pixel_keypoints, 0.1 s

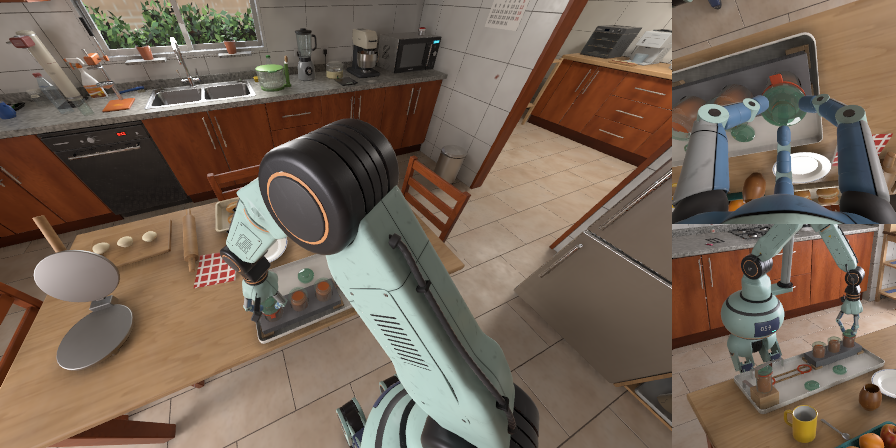R -200 232 670, -1 69 73, -93 -27 25, 41, tips 0 -28 146, 25 15 146, -25 14 146. Base. Camera 763, 0 -69 -72

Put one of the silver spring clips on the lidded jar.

R423583494442619493423606496t500500500i500500500m500500500 B500500500
